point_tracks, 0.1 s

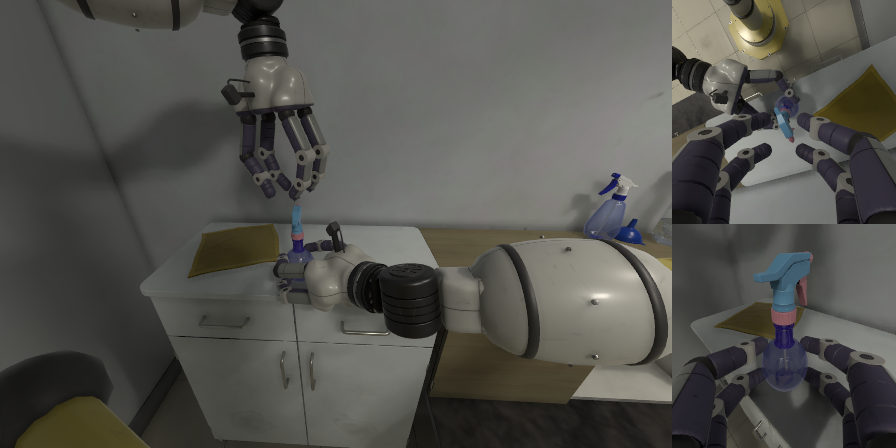R -92 104 634, -60 -2 80, 77 -29 57, 51, tips 30 -38 234, 29 39 234, -29 45 234, -29 -44 234. L -104 -87 549, 10 90 42, -88 -11 46, 42, tips 30 33 234, 29 -34 234, -29 -34 234, -29 34 235. Camera 431, 0 -89 -45
0: (325.7, 271.2, 0.538)
1: (287.2, 268.4, 0.613)
2: (310.6, 258.0, 0.654)
3: (0.030, -0.038, 0.234)
4: (0.029, 0.039, 0.234)
5: (-0.029, 0.045, 0.234)
6: (-0.029, -0.044, 0.234)
10: (277.9, 126.8, 0.499)
11: (277.7, 183.4, 0.563)
12: (299.8, 184.6, 0.534)
13: (0.030, 0.033, 0.234)
14: (0.029, -0.034, 0.234)
15: (-0.029, -0.034, 0.234)
16: (-0.029, 0.034, 0.235)

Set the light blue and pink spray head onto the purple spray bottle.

0: (325.9, 271.3, 0.538)
1: (289.9, 267.3, 0.618)
2: (308.4, 259.0, 0.650)
3: (0.029, -0.026, 0.231)
4: (0.029, 0.023, 0.229)
5: (-0.029, 0.027, 0.229)
6: (-0.029, -0.026, 0.229)
10: (283.9, 131.9, 0.499)
11: (278.3, 188.3, 0.557)
12: (304.5, 188.7, 0.545)
13: (0.030, 0.034, 0.235)
16: (-0.029, 0.034, 0.234)
